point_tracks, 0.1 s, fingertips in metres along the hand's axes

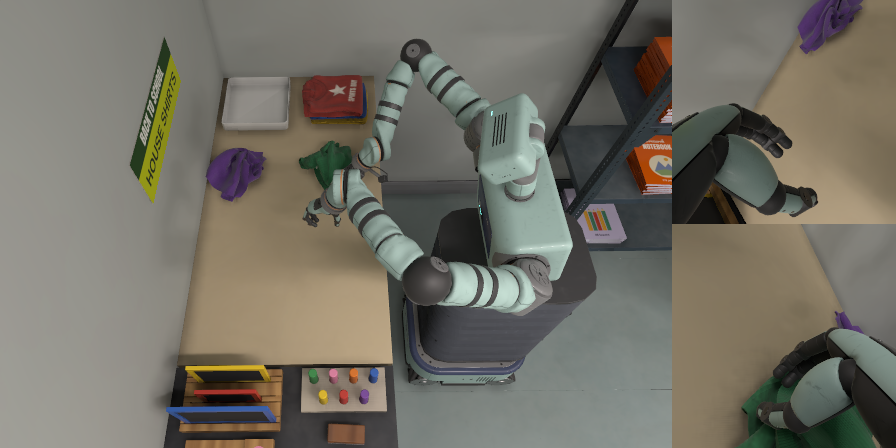R 29 -116 1585, -2 40 92, -96 26 -13, 27, tips 13 20 104, 18 59 105, 4 60 105. L -26 -5 1248, 21 55 81, 94 10 -32, 44, tips 13 -11 104, 18 -67 105, 3 -68 106. Base. Camera 2129, -1 -52 -86
0: (345.4, 169.0, 1.475)
1: (350.6, 185.5, 1.588)
2: (337.0, 189.1, 1.582)
3 thumb: (0.013, 0.020, 0.104)
4 index: (0.018, 0.059, 0.105)
5 middle: (0.004, 0.060, 0.105)
10: (313.2, 192.9, 1.151)
11: (336.7, 222.3, 1.238)
12: (313.3, 219.7, 1.258)
13 thumb: (0.013, -0.011, 0.104)
14 index: (0.018, -0.067, 0.105)
15 middle: (0.003, -0.068, 0.106)
base: (0.000, 0.000, 0.000)

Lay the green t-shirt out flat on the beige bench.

0: (345.1, 168.2, 1.486)
1: (350.9, 185.1, 1.599)
2: (336.6, 188.7, 1.592)
3 thumb: (0.012, 0.018, 0.104)
4 index: (0.018, 0.060, 0.105)
5 middle: (0.004, 0.060, 0.106)
10: (313.2, 192.9, 1.151)
11: (336.7, 222.2, 1.238)
12: (313.3, 219.7, 1.258)
13 thumb: (0.013, -0.011, 0.105)
